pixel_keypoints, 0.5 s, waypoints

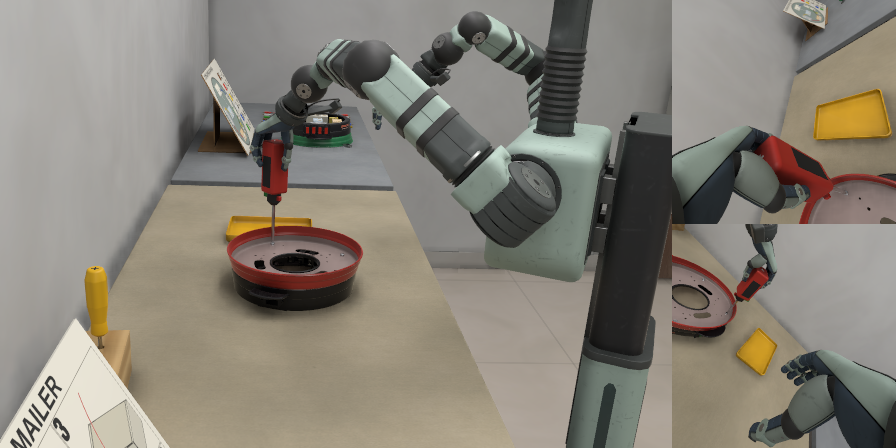R 136 -221 1660, -5 94 33, -99 -10 13, 70, tips 12 -2 104, 17 81 106, 3 81 105, -11 81 102. L -126 -126 1513, -5 94 33, 77 25 -59, 37, tips 12 -13 104, 18 -61 105, 3 -63 105, -10 -57 102. Base. Camera 611, 5 -94 -33

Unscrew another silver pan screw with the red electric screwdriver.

R562273500580355500537350500t500500500i500500500m500500500r500500500 L439326501445416504430409498t503470492i499515496m500511497r501504499 B500500500
